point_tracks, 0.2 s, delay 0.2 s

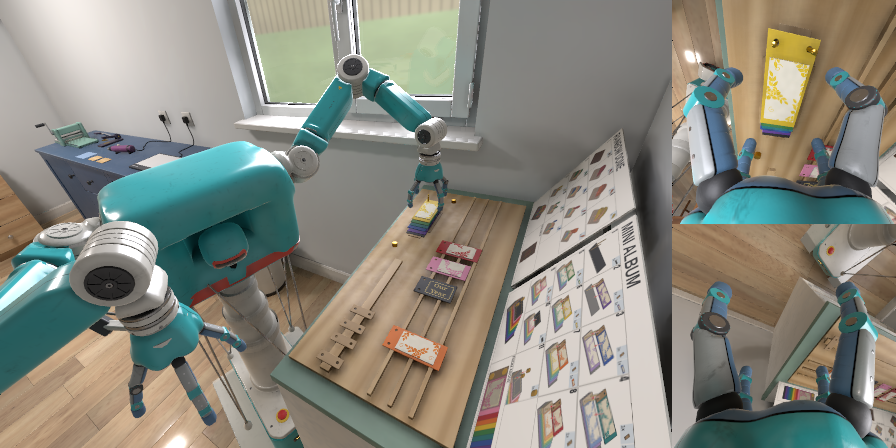R -205 216 452, 12 82 56, 79 -41 45, 126, tips 0 -73 123, 72 0 123, 0 72 123, -72 0 123. L 291 -80 1001, 12 82 56, 92 -30 24, 110, tips 0 62 123, 61 0 123, 0 -62 123, -61 0 123. Base. Camera 611, -13 -82 -56
0: (155.8, 319.1, 0.386)
1: (137.2, 408.4, 0.420)
2: (239.3, 344.1, 0.485)
3: (0.000, -0.073, 0.123)
4: (0.072, 0.000, 0.123)
5: (0.000, 0.072, 0.123)
6: (-0.072, 0.000, 0.123)
10: (428.4, 162.8, 0.934)
11: (444.0, 192.0, 1.017)
12: (408.9, 203.6, 0.986)
13: (0.000, 0.062, 0.123)
14: (0.061, 0.000, 0.123)
15: (0.000, -0.062, 0.123)
16: (-0.061, 0.000, 0.123)
base: (0.000, 0.000, 0.000)

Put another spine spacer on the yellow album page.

0: (155.7, 319.3, 0.385)
1: (137.1, 408.5, 0.419)
2: (239.3, 344.2, 0.485)
10: (417.6, 176.5, 0.877)
11: (428.0, 203.0, 0.980)
12: (404.6, 223.2, 0.908)
14: (0.062, 0.000, 0.123)
15: (0.000, -0.061, 0.123)
16: (-0.062, 0.000, 0.123)
